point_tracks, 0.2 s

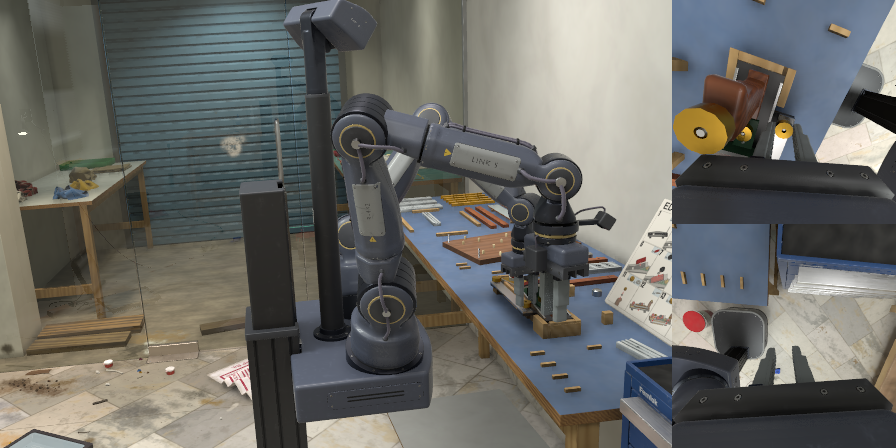R 358 143 1048, 6 97 24, 27 22 -94, 23. L 457 182 1534, 6 97 24, -94 14 -31, 24. Base. Camera 1499, -6 -97 -24
0: (554.2, 239.4, 1.019)
1: (545.1, 305.3, 1.068)
2: (560.5, 314.2, 1.028)
10: (525.3, 250.7, 1.505)
11: (517.1, 300.1, 1.527)
12: (532.7, 296.9, 1.541)
base: (0.000, 0.000, 0.000)

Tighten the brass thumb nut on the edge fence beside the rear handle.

0: (554.1, 239.4, 1.020)
1: (545.1, 305.2, 1.068)
2: (560.5, 314.1, 1.028)
10: (525.5, 250.5, 1.506)
11: (516.1, 301.2, 1.520)
12: (533.9, 295.5, 1.548)
